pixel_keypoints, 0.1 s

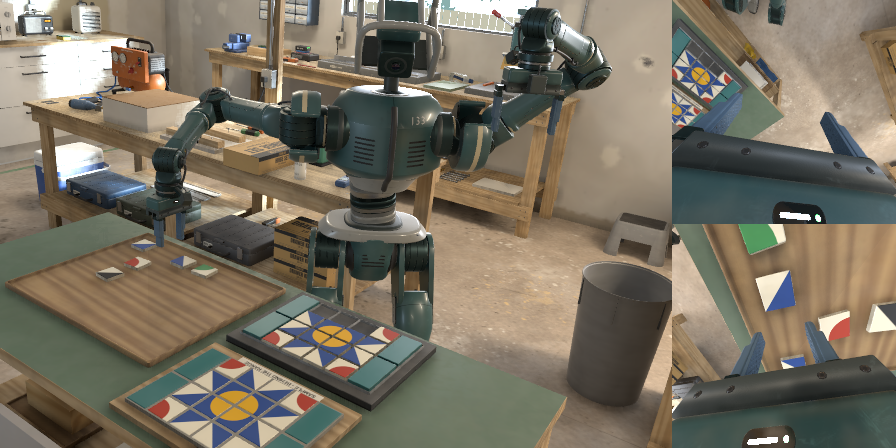R -426 36 1684, -7 93 37, -56 27 -78, 57. L 394 -203 1376, -7 93 36, 100 5 7, 110. Base. Camera 750, 7 -93 -37

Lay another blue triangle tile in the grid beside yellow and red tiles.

R316449521330507520307520521 L695268500
